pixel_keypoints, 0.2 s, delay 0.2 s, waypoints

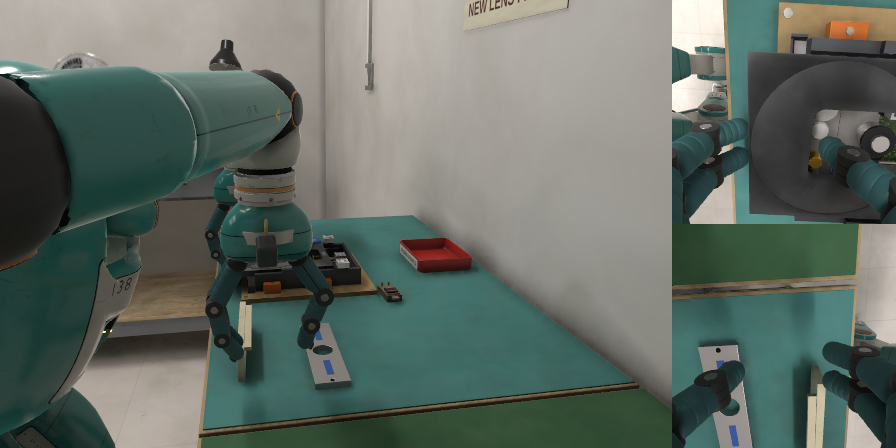R -69 119 558, 0 97 24, -98 4 -17, 55, tips 0 -37 146, 12 35 147, -12 36 147. L -152 52 889, 0 97 26, 98 -4 17, 49, tips 0 34 145, 12 -33 146, -12 -33 146. Base. Camera 324, 0 -97 -26

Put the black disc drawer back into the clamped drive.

R430502500467663499399672500t500500500i500500500m500501500 L414438503435541503396544504t500500500i500500500m500501500 B499499500
